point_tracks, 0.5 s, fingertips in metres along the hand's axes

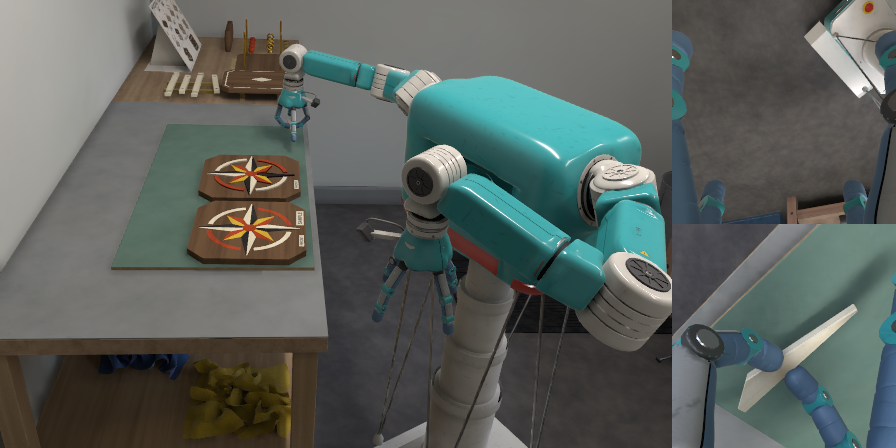R -133 -289 1973, -6 84 54, -99 1 -14, 7, tips 0 -10 112, 86 0 117, 0 10 112, -90 0 114. L 123 117 1002, -5 86 50, -54 -44 71, 126, tips 0 73 123, 73 0 123, 0 -73 123, -73 0 123. Base. Camera 793, 5 -86 -50
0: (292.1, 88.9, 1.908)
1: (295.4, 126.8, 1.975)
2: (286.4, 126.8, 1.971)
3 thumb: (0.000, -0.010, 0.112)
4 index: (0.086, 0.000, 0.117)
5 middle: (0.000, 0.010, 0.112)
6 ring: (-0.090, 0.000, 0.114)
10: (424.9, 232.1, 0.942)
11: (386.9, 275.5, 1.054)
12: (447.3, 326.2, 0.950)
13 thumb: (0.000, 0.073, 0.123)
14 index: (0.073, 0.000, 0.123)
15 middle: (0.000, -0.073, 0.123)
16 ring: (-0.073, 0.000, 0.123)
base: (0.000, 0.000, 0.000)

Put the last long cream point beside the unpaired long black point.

0: (289.3, 96.4, 1.853)
1: (290.7, 135.1, 1.919)
2: (284.4, 135.9, 1.911)
3 thumb: (0.000, -0.006, 0.110)
4 index: (0.090, 0.000, 0.113)
5 middle: (0.000, 0.004, 0.109)
6 ring: (-0.091, 0.000, 0.114)
10: (424.9, 232.2, 0.942)
11: (386.8, 275.6, 1.054)
12: (447.2, 326.4, 0.949)
